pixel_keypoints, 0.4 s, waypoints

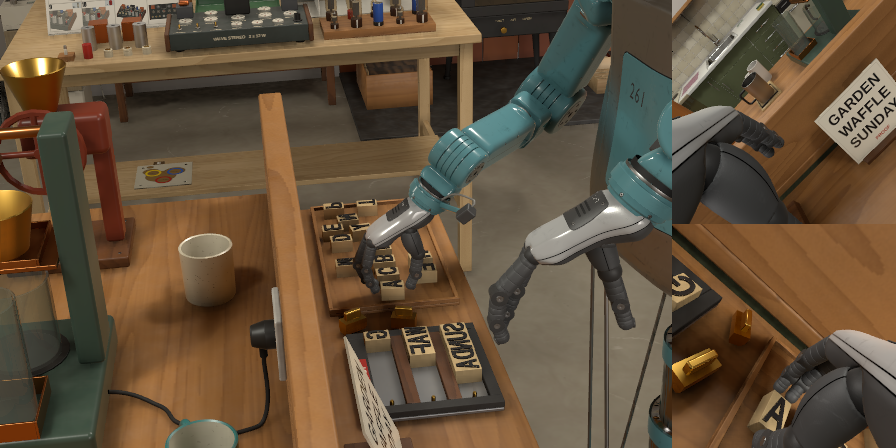R 87 90 1660, 6 89 45, -100 6 0, 40, tips 15 20 124, 21 74 125, 4 74 125. L 214 91 1013, 5 90 44, 100 -5 0, 96, tips 15 12 123, 21 -106 124, 4 -106 125. Base. Camera 853, -5 -90 -44

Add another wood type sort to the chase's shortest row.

R552482500572584500538587500t500505500i500496500m500496500 L730471500 B500500500
